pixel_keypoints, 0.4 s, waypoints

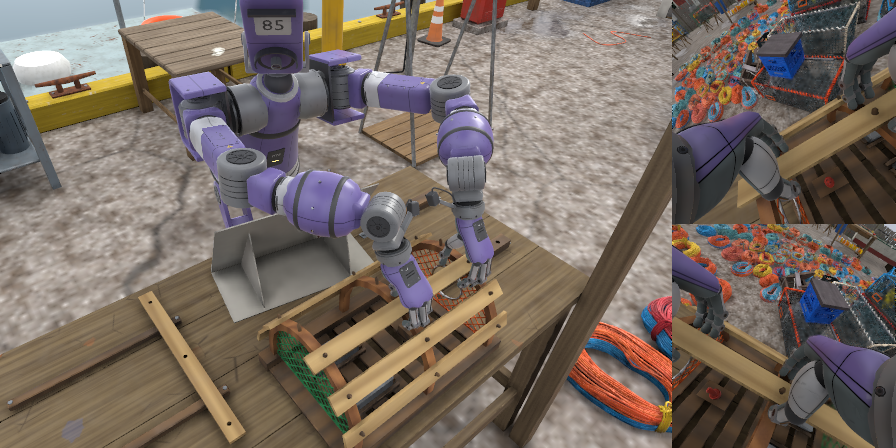R 139 159 973, -10 55 83, 61 69 -38, 48, tips 15 16 124, 21 77 126, 4 81 126, -13 78 122. L 254 102 1049, -27 63 73, -59 -71 40, 47, tips 15 -16 125, 21 -77 125, 4 -77 125, -12 -78 122. Base. Camera 962, 2 -77 -64

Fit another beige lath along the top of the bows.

R586562468560588470582623472t500504500i500497500m500497500r500499500 L644516496t500500500i500500500m500500500r500500500 B500500500
